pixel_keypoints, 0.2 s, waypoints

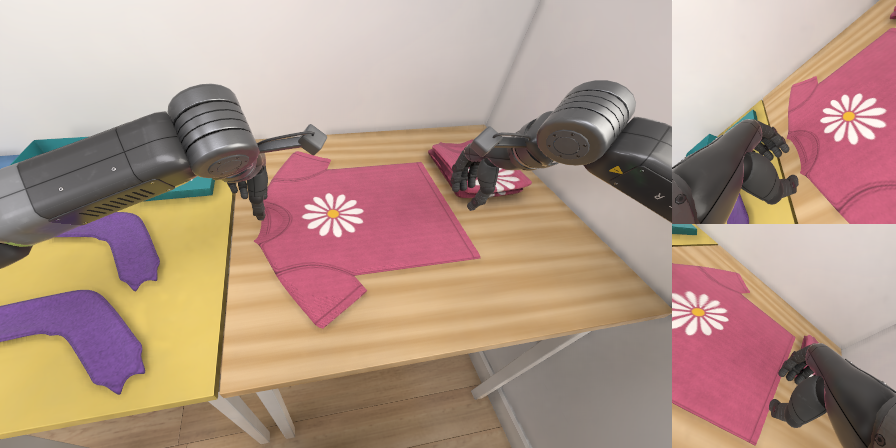R 242 -55 544, -3 68 73, -18 -72 67, 37, tips 15 22 124, 21 73 125, 4 75 125, -12 76 122, -28 78 109. L -132 -36 510, -3 68 73, 18 72 -67, 36, tips 15 -23 124, 21 -73 125, 4 -74 125, -12 -76 122, -28 -78 109. Base. Camera 475, 3 -68 -73

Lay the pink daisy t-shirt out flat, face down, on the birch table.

R651401585634493572619461573t499497500i500503500m500501500r500500500l500500500 L425424562436522550435485553t500504501i500497501m500498501r500500500l500500500 B500499500
